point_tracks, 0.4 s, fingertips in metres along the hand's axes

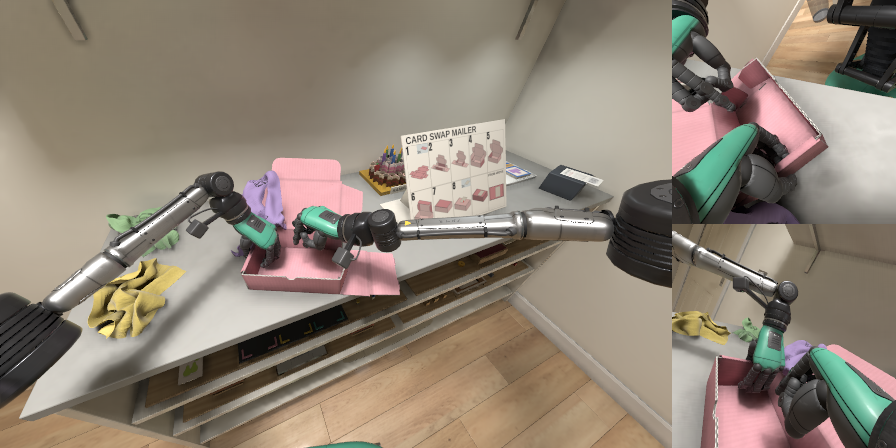R -91 40 539, -53 51 67, -66 -75 4, 0, tips 21 44 80, 17 48 125, 6 44 74, -10 40 66, -22 39 60. L -202 96 588, -26 71 66, -96 -27 -9, 17, tips 15 -29 125, 20 -61 126, 4 -61 125, -12 -61 122, -21 -42 51. Base. Head -6 33. Camera 490, 1 -75 -66
0: (321.6, 212.8, 0.459)
1: (299.6, 243.0, 0.539)
2: (294.1, 236.8, 0.540)
3 thumb: (0.021, 0.044, 0.080)
4 index: (0.017, 0.048, 0.125)
5 middle: (0.006, 0.044, 0.074)
6 ring: (-0.010, 0.040, 0.066)
7 little: (-0.022, 0.039, 0.060)
10: (259.5, 227.8, 0.509)
11: (250.7, 257.9, 0.586)
12: (264.8, 261.5, 0.590)
13 thumb: (0.015, -0.029, 0.125)
14 index: (0.020, -0.061, 0.126)
15 middle: (0.004, -0.061, 0.125)
16 ring: (-0.012, -0.061, 0.122)
17 little: (-0.021, -0.042, 0.051)
base: (0.000, 0.000, 0.000)
head: (-0.102, 0.579)

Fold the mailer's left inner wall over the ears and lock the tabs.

0: (321.3, 212.9, 0.458)
1: (299.2, 243.1, 0.538)
2: (293.7, 236.8, 0.539)
3 thumb: (0.022, 0.044, 0.081)
4 index: (0.017, 0.047, 0.125)
10: (259.4, 227.9, 0.509)
11: (252.8, 258.5, 0.587)
12: (262.6, 261.0, 0.589)
13 thumb: (0.016, -0.037, 0.125)
14 index: (0.020, -0.052, 0.125)
15 middle: (0.004, -0.053, 0.124)
16 ring: (-0.012, -0.052, 0.120)
17 little: (-0.021, -0.041, 0.051)
head: (-0.099, 0.579)
